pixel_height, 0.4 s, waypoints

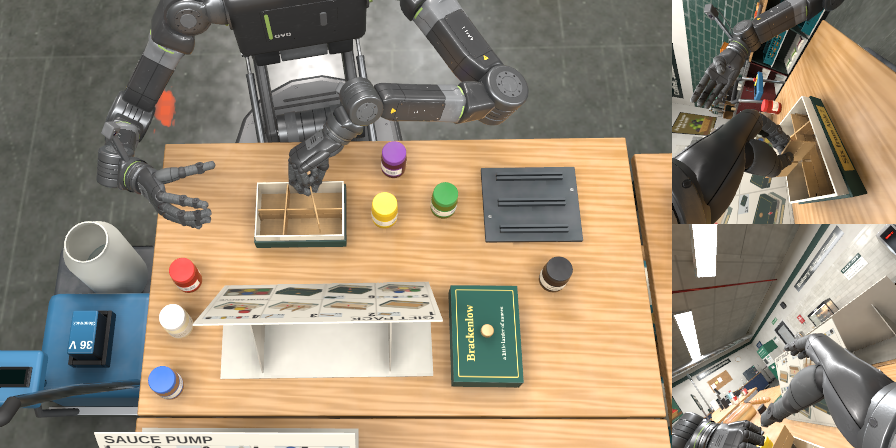R -301 1280 599, 100 -5 6, 4 -41 -91, 96, tips 15 -12 123, 21 106 124, 4 106 125, -13 107 122, -28 104 102. L -121 1430 662, -1 88 -48, 98 10 15, 0, tips 15 -39 124, 24 -53 125, 7 -53 125, -10 -42 56, -22 -42 51. Base. Camera 1530, -4 93 38, 100 5 0

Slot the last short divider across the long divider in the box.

R205185250 L311188093500512501500t501487495i498506498m499506497r500500500l501501500 B500500500
